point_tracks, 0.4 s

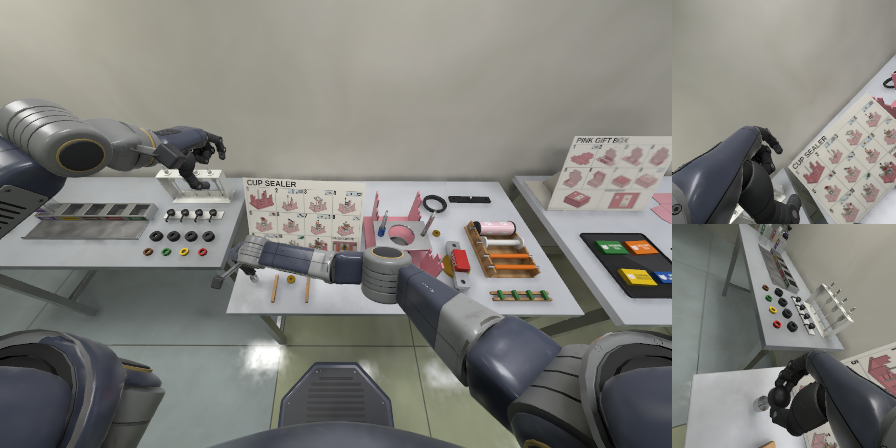R -286 145 729, 0 62 79, -76 -51 39, 23, tips 15 26 124, 25 64 126, 6 64 126, -10 42 56, -22 42 51. L -266 -117 491, 6 39 92, -25 90 -36, 41, tips 15 -9 117, 15 -85 118, 6 -43 74, -10 -40 66, -21 -39 59. Base. Head 0 52. Camera 1513, 0 -61 -79
0: (234.1, 248.0, 0.634)
1: (251.1, 271.4, 0.720)
2: (243.1, 263.6, 0.737)
3: (0.015, 0.026, 0.124)
4: (0.025, 0.064, 0.126)
5: (0.006, 0.064, 0.126)
6: (-0.010, 0.042, 0.056)
7: (-0.022, 0.042, 0.051)
10: (173.9, 126.8, 0.380)
11: (207.3, 181.3, 0.479)
12: (219.7, 158.8, 0.502)
13: (0.015, -0.009, 0.117)
14: (0.015, -0.085, 0.118)
15: (0.006, -0.043, 0.074)
16: (-0.010, -0.040, 0.066)
17: (-0.021, -0.039, 0.059)
base: (0.000, 0.000, 0.000)
head: (0.000, 0.908)

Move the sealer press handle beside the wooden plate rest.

0: (234.8, 248.7, 0.639)
1: (250.2, 270.5, 0.728)
2: (245.0, 265.4, 0.739)
3: (0.017, 0.047, 0.118)
4: (0.023, 0.053, 0.123)
5: (0.006, 0.054, 0.121)
6: (-0.011, 0.042, 0.056)
7: (-0.021, 0.042, 0.051)
10: (173.6, 126.9, 0.380)
11: (207.0, 181.4, 0.479)
12: (219.5, 158.8, 0.502)
13: (0.015, -0.008, 0.117)
14: (0.015, -0.086, 0.118)
head: (-0.003, 0.906)
